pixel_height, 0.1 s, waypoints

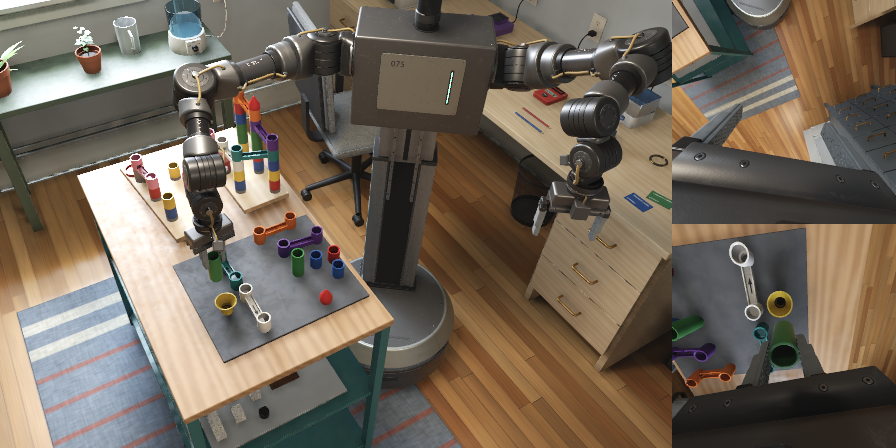R -272 1180 1033, -1 100 -1, -79 -1 -61, 34. L 527 948 933, 0 100 -1, 99 0 -11, 110. Base. Camera 1368, 2 71 70, 100 -3 0

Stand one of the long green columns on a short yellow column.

R207243188501500499466 L563231420500500500500 B500500500
